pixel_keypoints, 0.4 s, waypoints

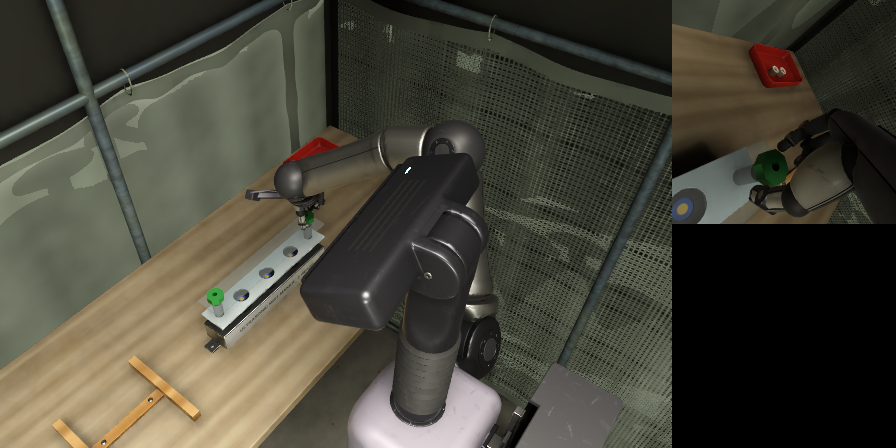R -59 -18 1215, 1 71 70, 25 -68 69, 28, tips 13 12 104, 13 67 106, 6 37 60, -8 34 53. Base. Camera 977, -1 -71 -71

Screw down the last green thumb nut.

R467419498475495502465478495t500500500i500500500m500499502r500500503 B500500500
